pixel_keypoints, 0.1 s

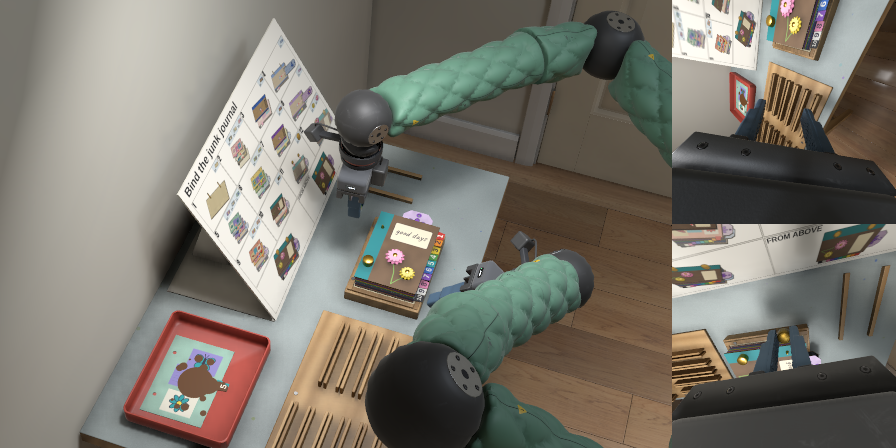R 34 -32 1884, -4 63 78, 26 -74 61, 17. L 169 132 1691, -69 26 68, 65 63 42, 50. Base. Camera 1524, 3 -63 -78

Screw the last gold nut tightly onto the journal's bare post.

R544409496539487499539473493 L673604500 B500500500
